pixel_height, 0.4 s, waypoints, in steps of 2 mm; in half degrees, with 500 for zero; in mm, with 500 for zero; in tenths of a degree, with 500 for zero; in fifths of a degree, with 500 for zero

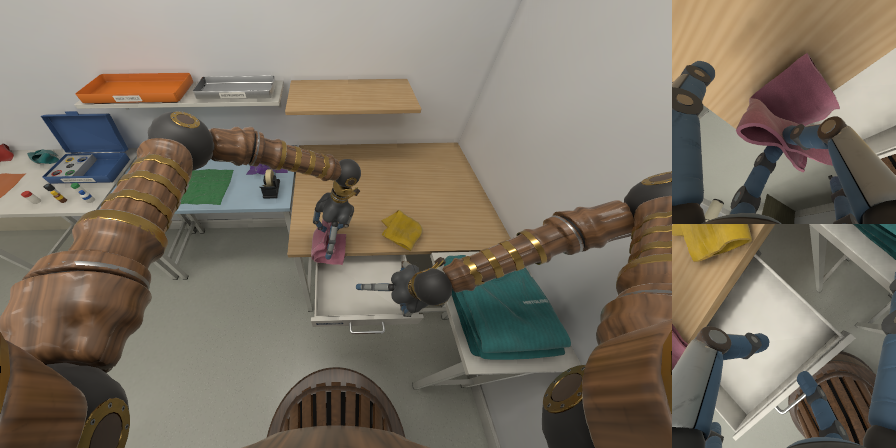R 222 795 337, 1 93 37, -4 37 -93, 58, tips 0 -39 179, 146 0 157, 0 39 179, -146 0 157. L -31 763 561, -23 97 -1, 97 23 3, 2, tips 0 11 174, 115 0 177, 0 -11 175, -115 0 177. Base. Head 0 52. Camera 1658, 0 79 61, 100 0 0

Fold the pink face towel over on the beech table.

R401288432500500500501t500501500i500500500m500499500r500500500 L333232436501501507498t500484489i500500500m500528478r500500500 B500500500 E500500
